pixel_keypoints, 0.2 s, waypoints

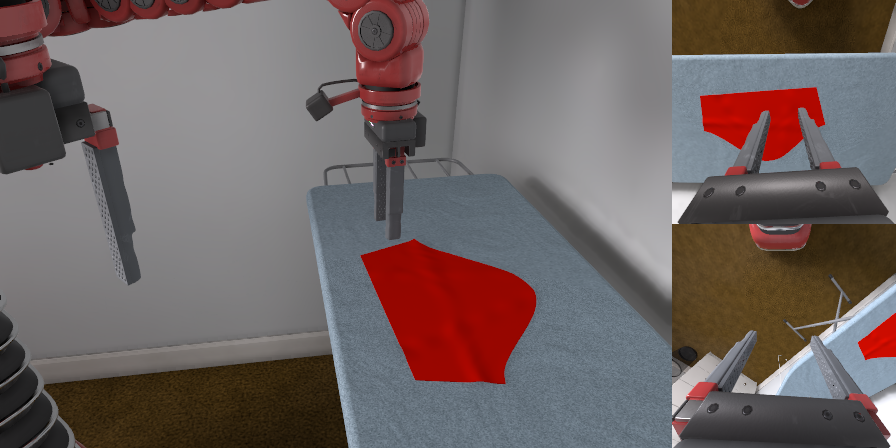R -176 44 339, 2 87 49, 69 -37 63, 80. L 65 -5 678, 3 88 47, -21 -45 87, 41. Camera 1299, -2 -87 -49

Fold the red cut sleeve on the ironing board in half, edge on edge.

R161327500 L556365586545477575566505584
